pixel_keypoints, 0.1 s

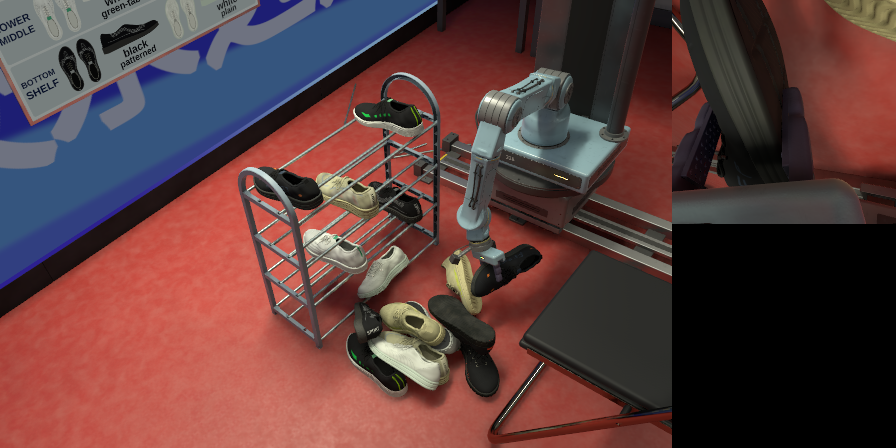R 462 147 1896, 29 88 37, -45 -21 87, 46. Base. Camera 1593, -10 -73 -67

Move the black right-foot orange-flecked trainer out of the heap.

R646523505660580499650574497 B500500500
